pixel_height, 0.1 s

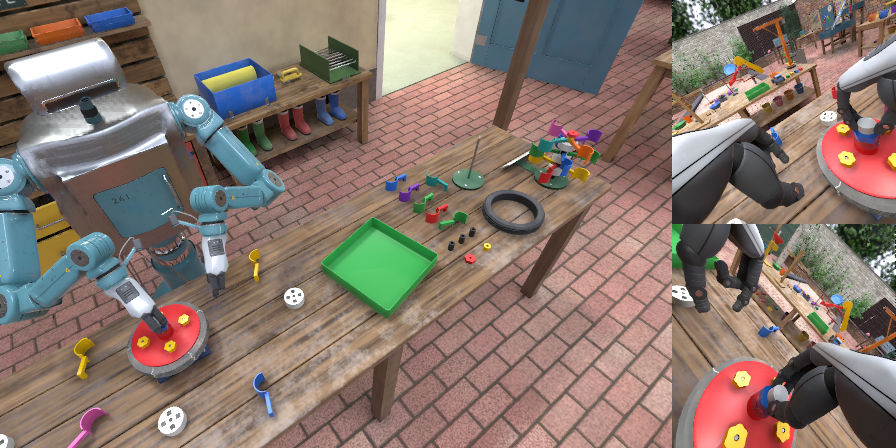R -477 793 450, 0 100 0, 71 0 -70, 17, tips 15 30 124, 24 62 126, 6 62 125. L -350 772 531, -27 95 -14, -47 0 88, 20, tips 15 -22 125, 15 -71 126, 6 -43 74. Base. Camera 946, -3 72 69, 100 4 0

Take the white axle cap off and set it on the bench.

R153317164500500500485t503524491i497486495m500489495 L212285174500500500501t500500500i499499500m500500500 B500500500
